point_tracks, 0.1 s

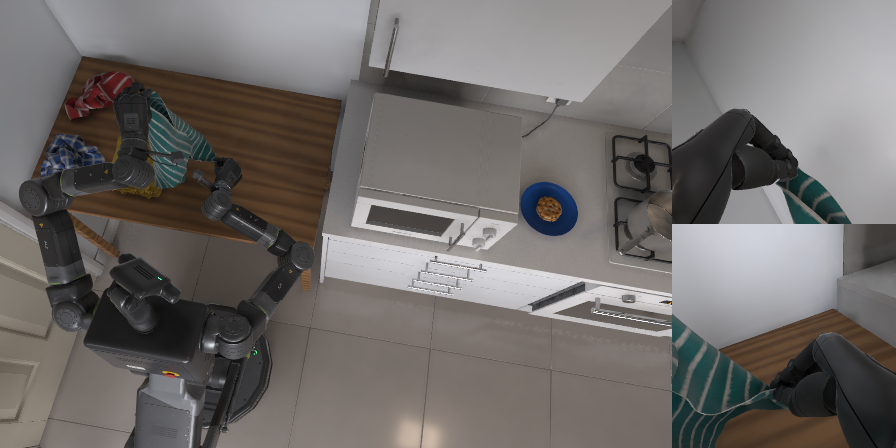R -389 -202 1610, -53 -35 78, 72 -67 19, 0, tips 14 44 124, 22 51 126, 2 50 125, -13 47 122, -28 49 110. L -482 -330 1232, -9 -65 75, -2 76 65, 0, tips 15 -43 126, 22 -49 125, 6 -54 126, -12 -47 122, -28 -48 109. Base. Camera 2441, 5 -34 -94
0: (230.6, 171.5, 1.517)
1: (215.3, 163.9, 1.609)
2: (220.0, 160.0, 1.612)
3: (0.014, 0.044, 0.124)
4: (0.022, 0.051, 0.126)
5: (0.002, 0.050, 0.125)
6: (-0.013, 0.047, 0.122)
7: (-0.028, 0.049, 0.110)
10: (134.8, 115.8, 1.142)
11: (145.9, 96.4, 1.238)
12: (144.1, 89.0, 1.225)
13: (0.015, -0.043, 0.126)
14: (0.022, -0.049, 0.125)
15: (0.006, -0.054, 0.126)
16: (-0.012, -0.047, 0.122)
17: (-0.028, -0.048, 0.109)
base: (0.000, 0.000, 0.000)

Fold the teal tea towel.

0: (236.0, 168.4, 1.501)
1: (221.7, 163.6, 1.597)
2: (226.1, 159.4, 1.601)
3: (0.020, 0.080, 0.103)
4: (0.018, 0.026, 0.114)
5: (0.005, 0.041, 0.120)
10: (124.3, 116.7, 1.143)
11: (141.7, 99.4, 1.243)
12: (140.3, 92.0, 1.231)
13: (0.021, -0.085, 0.103)
14: (0.018, -0.027, 0.114)
15: (0.005, -0.040, 0.120)
16: (-0.012, -0.048, 0.122)
17: (-0.028, -0.049, 0.109)
